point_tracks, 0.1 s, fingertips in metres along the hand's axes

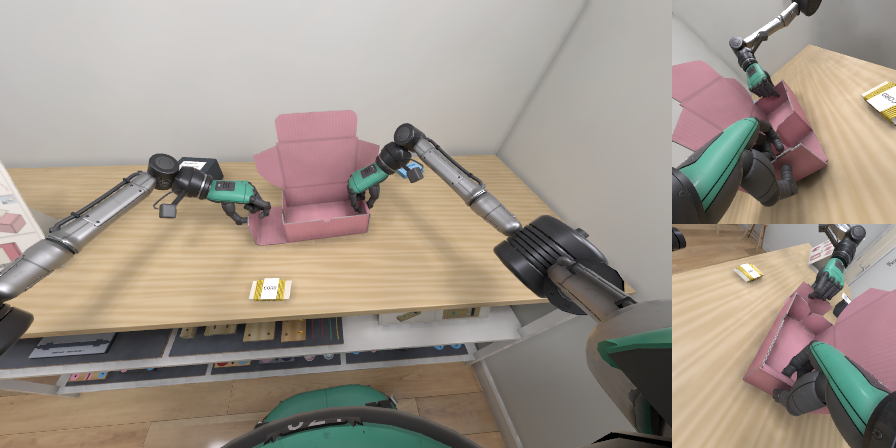R 72 -42 638, 3 67 75, -99 11 -6, 0, tips 15 33 124, 17 51 123, 7 45 62, -10 43 56, -22 42 51. L -209 -11 596, 24 60 76, -95 32 5, 12, tips 17 -28 107, 18 -65 108, 6 -44 74, -10 -40 66, -22 -39 59. Base. Head -8 43. Camera 488, 1 -67 -74
0: (363.2, 173.2, 0.548)
1: (363.8, 207.9, 0.638)
2: (356.8, 208.6, 0.637)
3 thumb: (0.015, 0.033, 0.124)
4 index: (0.017, 0.051, 0.123)
5 middle: (0.007, 0.045, 0.062)
6 ring: (-0.010, 0.043, 0.056)
7 little: (-0.022, 0.042, 0.051)
10: (229.2, 186.0, 0.505)
11: (250.8, 220.8, 0.597)
12: (261.8, 217.0, 0.596)
13 thumb: (0.017, -0.028, 0.107)
14 index: (0.018, -0.065, 0.108)
15 middle: (0.006, -0.044, 0.074)
16 ring: (-0.010, -0.040, 0.066)
17 little: (-0.022, -0.039, 0.059)
base: (0.000, 0.000, 0.000)
head: (-0.145, 0.754)

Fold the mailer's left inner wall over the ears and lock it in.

0: (362.4, 176.5, 0.557)
1: (363.1, 210.5, 0.647)
2: (356.3, 211.2, 0.646)
3 thumb: (0.019, 0.065, 0.110)
4 index: (0.022, 0.029, 0.111)
5 middle: (0.007, 0.045, 0.063)
10: (231.4, 186.4, 0.511)
11: (250.8, 221.4, 0.602)
12: (261.1, 218.2, 0.601)
13 thumb: (0.018, -0.029, 0.107)
14 index: (0.018, -0.060, 0.108)
16 ring: (-0.009, -0.040, 0.066)
head: (-0.144, 0.753)
